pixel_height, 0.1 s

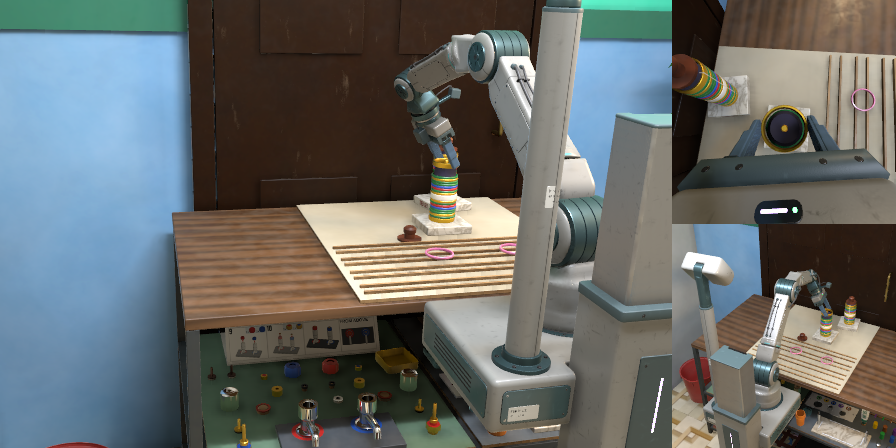R 289 411 1808, 46 86 21, 40 1 -91, 64. Base. Camera 599, 1 31 95, 100 -3 0

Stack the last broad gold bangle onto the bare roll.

R445165172500500500494 B500500500
